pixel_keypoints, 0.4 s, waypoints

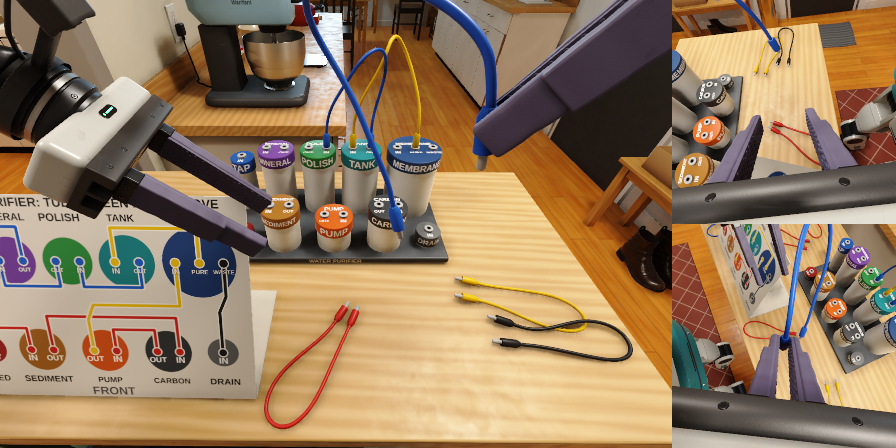R 105 -63 194, -48 42 77, 51 -58 63, 13. L -88 -4 335, 72 47 51, 7 68 -73, 57. Base. Head 0 43. Camera 509, 0 -73 -68

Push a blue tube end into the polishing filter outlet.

R916077496665357521671338480 L317398509428522515433467487 B500500500
